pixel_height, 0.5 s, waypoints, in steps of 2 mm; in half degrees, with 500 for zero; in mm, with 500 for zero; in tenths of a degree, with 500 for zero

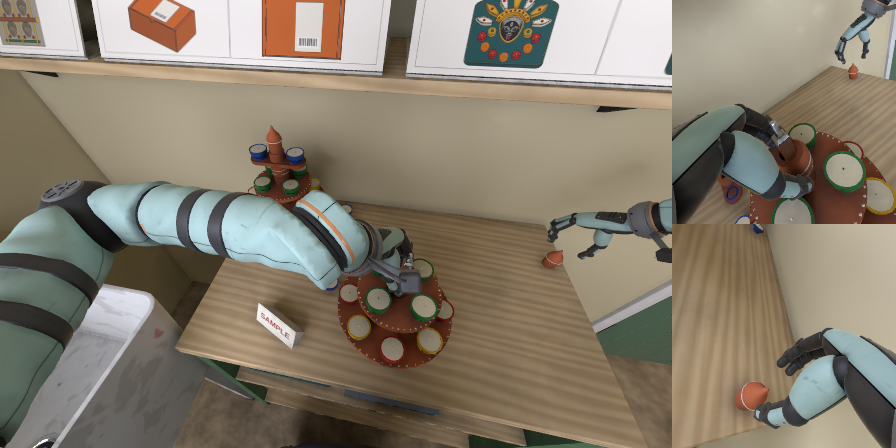R 497 454 343, 0 100 0, -60 0 80, 45, tips 12 10 105, 18 68 106, 3 68 105. L 95 344 207, 38 91 -17, -39 -1 -92, 39, tips 14 -13 105, 18 -65 106, 3 -65 105. Base. Camera 1290, -1 74 67, 100 1 0

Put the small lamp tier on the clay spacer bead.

R567245418500500500501t500499500i500501500m500501501 L396268477500500500509t499505500i500495500m500497500 B501500501
